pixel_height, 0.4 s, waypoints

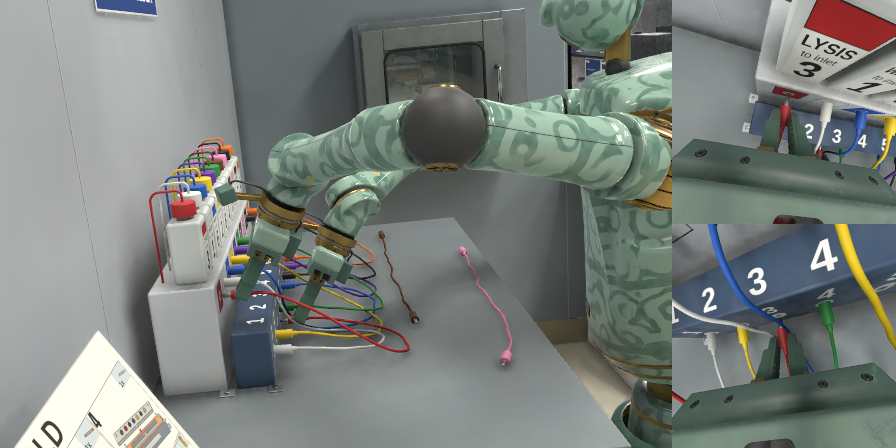R -102 458 1182, -50 85 -17, -5 17 98, 12. L -171 361 1058, -50 86 7, -3 -9 100, 12. Base. Camera 504, -2 25 97, 100 9 0

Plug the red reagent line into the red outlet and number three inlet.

R293314046500500500488 L236288143500501500488 B500500500
